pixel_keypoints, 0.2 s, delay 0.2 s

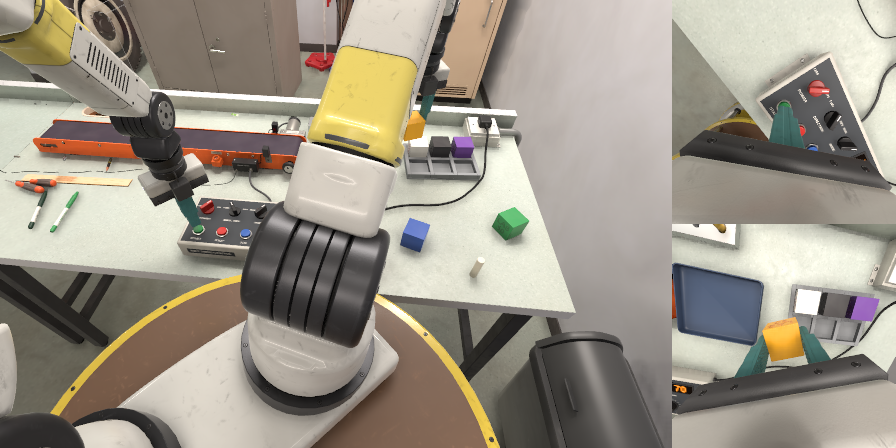R 192 -262 893, -2 59 81, 95 -24 20, 49. L -313 -11 771, 0 64 77, 78 -48 40, 0. Camera 677, 0 -64 -77

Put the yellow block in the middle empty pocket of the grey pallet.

R621294509597358514619356502 L339431500362488500353495500
